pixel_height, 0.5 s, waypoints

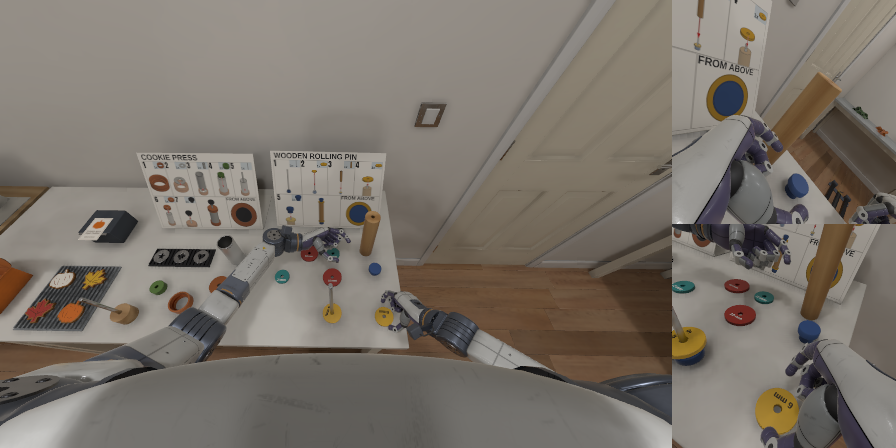R 157 724 178, -45 89 -8, -17 0 98, 43, tips 15 7 118, 15 86 119, 6 44 74, -10 40 66, -21 39 60. L 21 653 362, 83 30 -47, -49 1 -87, 45, tips 15 -6 121, 15 -87 121, 6 -44 74, -10 -40 66, -21 -39 60. Base. Head 0 54. Camera 770, 0 81 58, 100 0 0

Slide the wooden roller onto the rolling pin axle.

R386313046500500500499t500500500i500500500m500500500r500500500l500500500 L351232126491443467499t500500500i500500500m500500499r500500500l500500500 B500500500
